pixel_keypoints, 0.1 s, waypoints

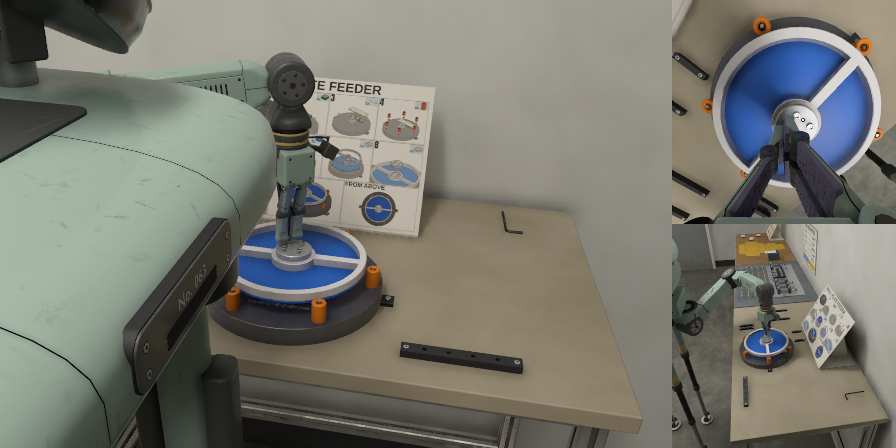R -79 8 1037, -4 89 45, 50 41 -77, 0. Base. Camera 589, 4 -89 -45

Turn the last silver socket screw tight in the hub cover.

R452405500444504495459509504 B500500500
